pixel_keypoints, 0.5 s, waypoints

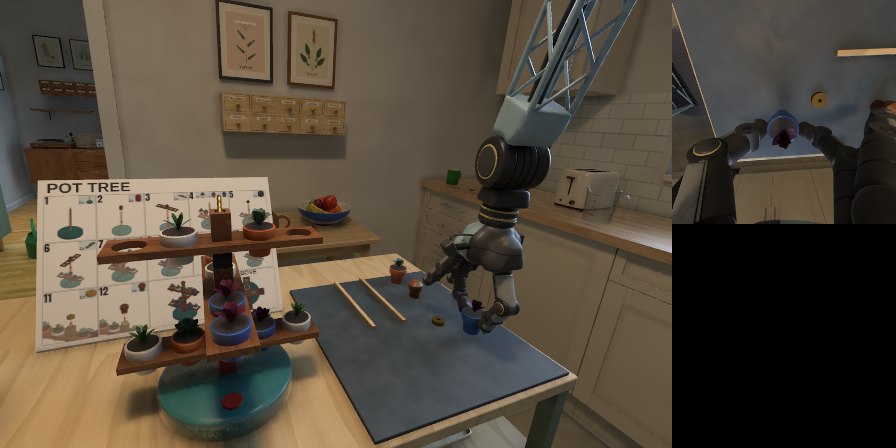R 260 162 634, -7 94 34, -30 -34 89, 38, tips 0 -33 175, 30 115 165, 0 28 178, -30 114 166. Camera 399, 5 -95 -29

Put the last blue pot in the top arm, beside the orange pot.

R623473420617580433602563417t500509498i500495504m500486496r500496503
